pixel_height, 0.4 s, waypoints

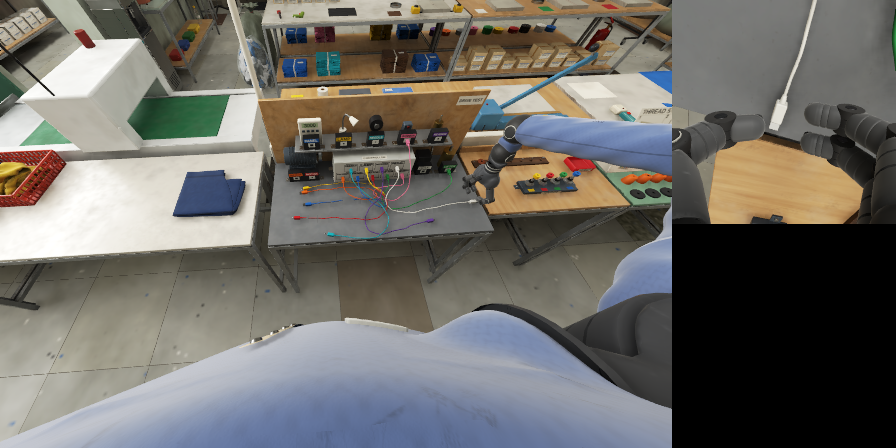R 641 829 657, 12 99 2, -33 2 94, 33, tips 0 -28 159, 15 27 160, -15 27 160. Base. Camera 879, -1 85 52, 100 1 0

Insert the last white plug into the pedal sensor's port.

R473197041500509500499t500500500i500500500m500500500 B500500500
